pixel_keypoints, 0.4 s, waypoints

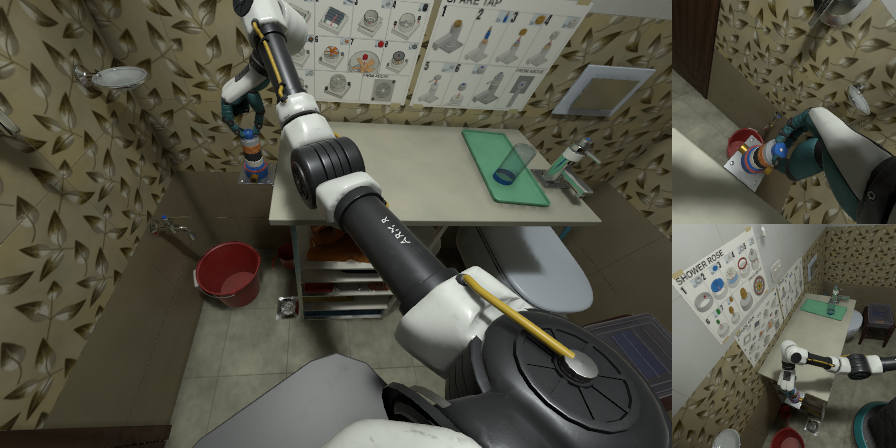R -211 -224 596, -7 61 79, -97 14 -20, 17, tips 16 30 124, 24 62 125, 6 63 125, -10 40 61, -21 40 55. Base. Head -34 45. Camera 474, 8 -62 -78

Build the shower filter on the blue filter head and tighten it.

R400279501416362491408357509t501521493i498490497m500488494r500501497l500501497 B500500500
